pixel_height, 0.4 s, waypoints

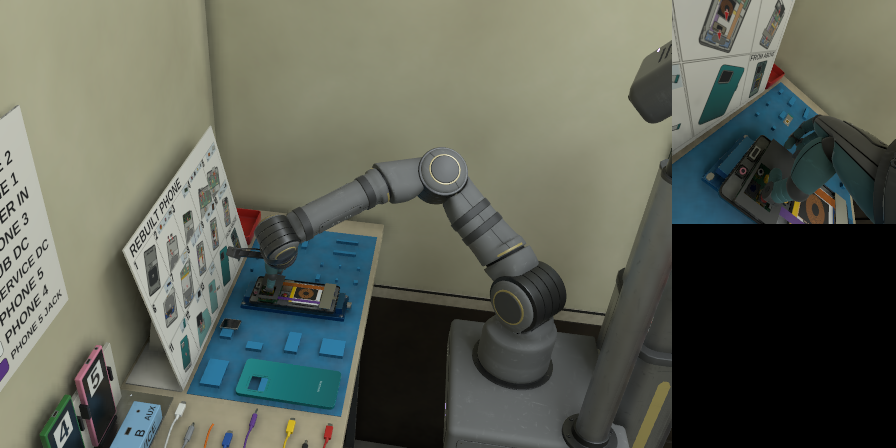R -101 891 1081, -13 99 1, 19 2 98, 20, tips 13 16 91, 14 60 92, 5 37 58. Base. Camera 928, 2 57 82, 100 -3 0

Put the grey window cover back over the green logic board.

R273280035500500500497t500502499i500497499m500500500 B500500500
